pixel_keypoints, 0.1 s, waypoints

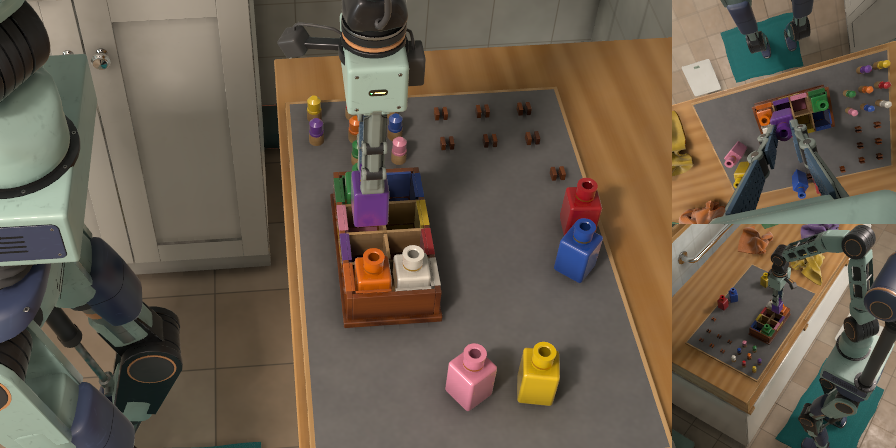R 39 -64 1164, 1 66 75, -8 -75 66, 23. Base. Camera 1037, 0 -65 -76

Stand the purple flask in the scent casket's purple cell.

R534324521535457522532425516 B500501500
